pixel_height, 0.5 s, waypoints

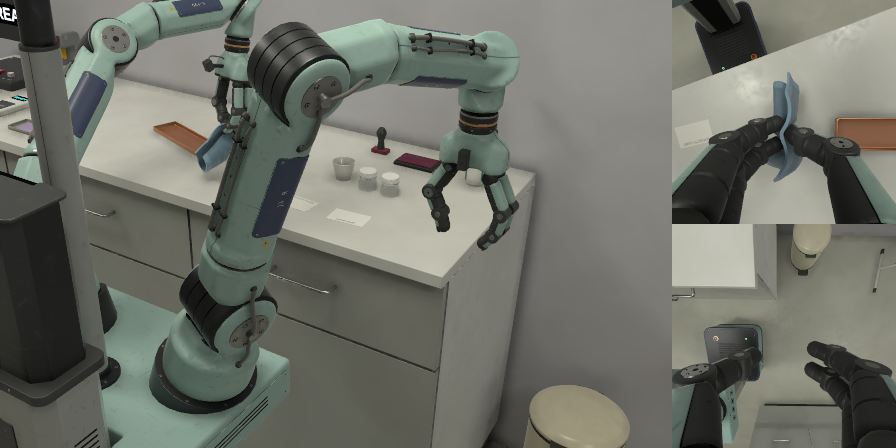R 230 584 1108, 0 100 0, 83 0 -55, 58, tips 0 -41 177, 15 39 178, -15 39 178. L -246 634 1715, -13 98 -14, -69 2 72, 0, tips 0 10 178, 15 -9 179, -15 -12 179. Camera 766, 1 46 89, 100 -2 0

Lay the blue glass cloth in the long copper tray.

R465227182500500500501t500500500i500500500m500500500 L197117128500572495500t500488495i500509497m500510497
